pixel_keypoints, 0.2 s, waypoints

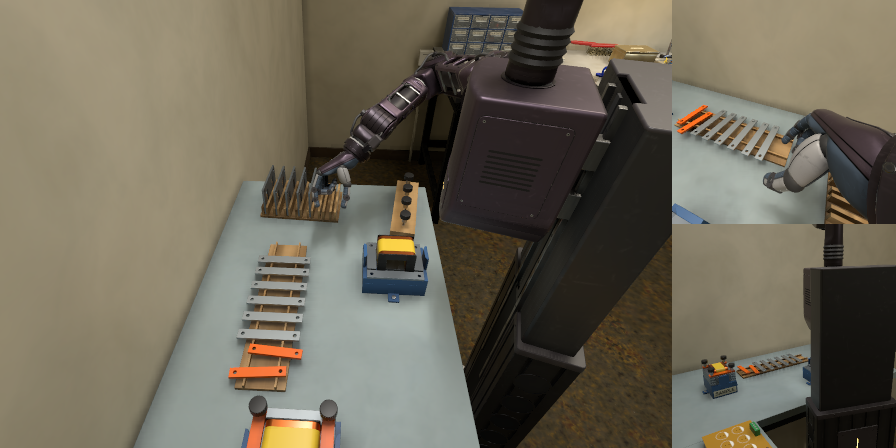R -12 -47 844, -4 99 11, -100 -4 3, 30, tips 12 10 104, 12 68 106, 6 37 62, -9 34 56, -18 33 50. Base. Camera 662, 1 -75 -66

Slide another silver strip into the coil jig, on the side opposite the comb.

R462402471482480504466487487t500508500i500490500m500500498r500500500l501500499 B500500500
